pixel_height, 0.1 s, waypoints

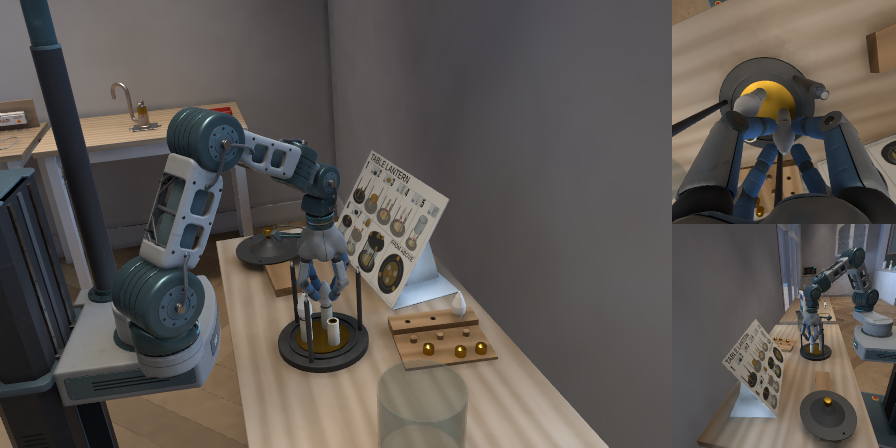R -58 664 1068, 0 100 1, 75 -1 66, 34, tips 0 -26 157, 26 0 157, 0 26 157, -26 0 157. Base. Camera 785, -2 43 90, 100 5 0

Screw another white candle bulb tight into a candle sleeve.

R324288120500392500501t500500500i499500500m500499500r501500500 B500500501
